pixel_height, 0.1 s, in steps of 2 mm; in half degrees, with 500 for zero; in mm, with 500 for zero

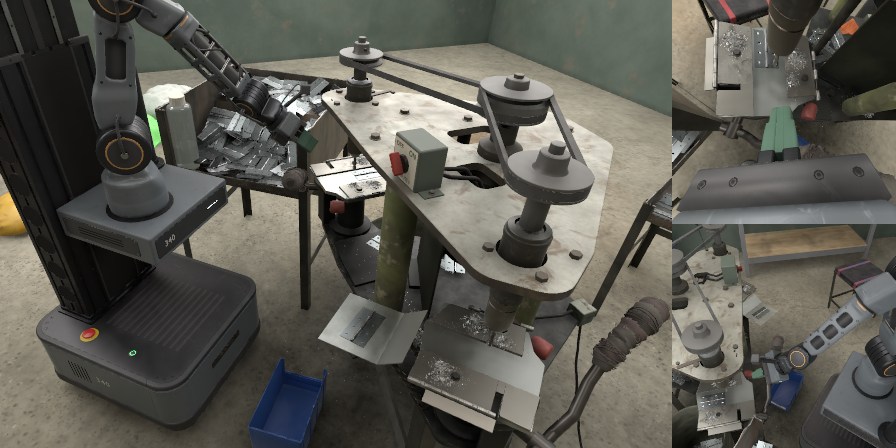R -51 521 1071, 75 65 9, 41 -36 -84, 0. Camera 1267, 2 59 81, 100 -3 0

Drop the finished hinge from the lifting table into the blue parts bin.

R314150359496508488500
